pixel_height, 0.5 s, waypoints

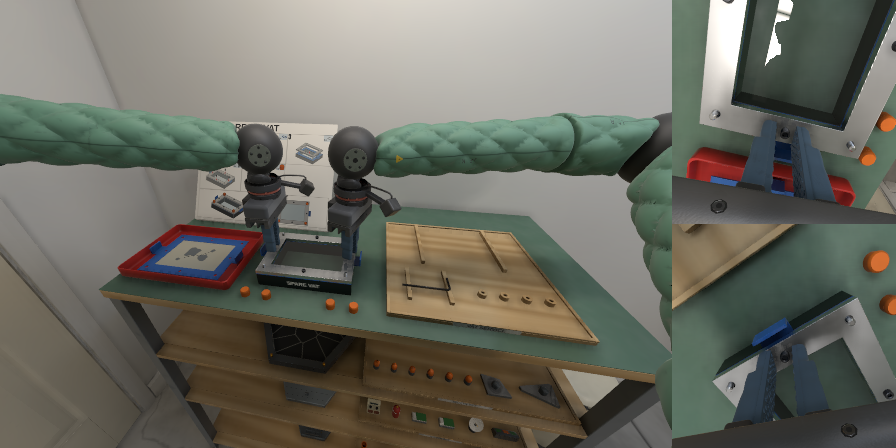R 30 321 423, 0 100 0, -47 0 -88, 16. L -142 321 450, 0 100 0, -13 0 -99, 15. Base. Camera 378, 0 52 86, 100 0 0

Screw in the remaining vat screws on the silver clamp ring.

R349250056500523500484 L272243056500523500485 B500500500
